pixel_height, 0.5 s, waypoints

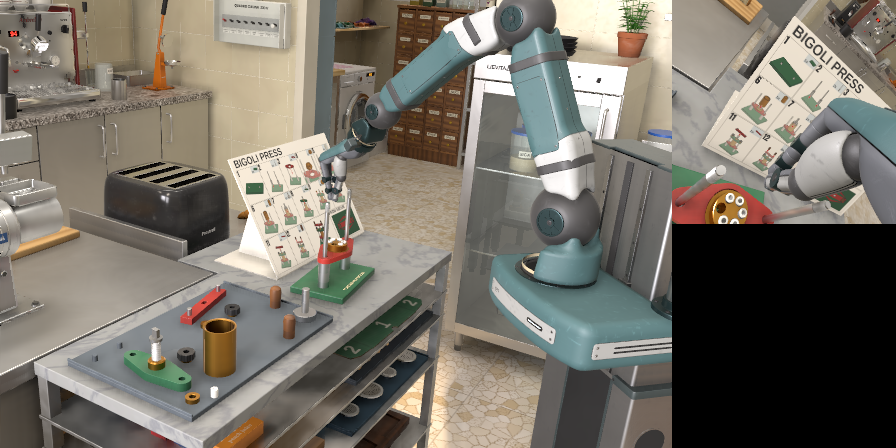R 17 452 1496, 0 100 0, -72 -1 69, 0, tips 14 41 125, 17 51 126, 6 44 67. Base. Camera 670, 2 33 94, 100 -6 0

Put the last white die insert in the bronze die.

R318192245500481499509t501488499i499512500m500500507 B500500500
